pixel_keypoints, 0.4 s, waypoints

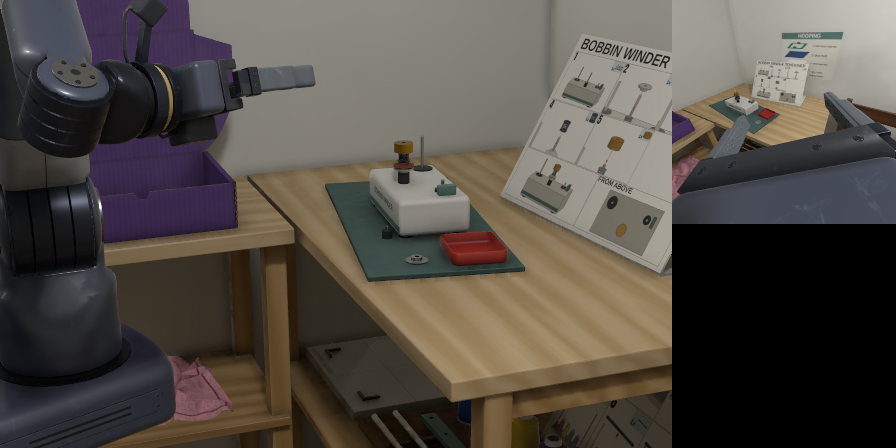R -73 -136 1117, 72 -16 67, 67 -9 -74, 110. Base. Camera 1337, -2 -95 -30

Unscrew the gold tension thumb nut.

R330312500 B570443500
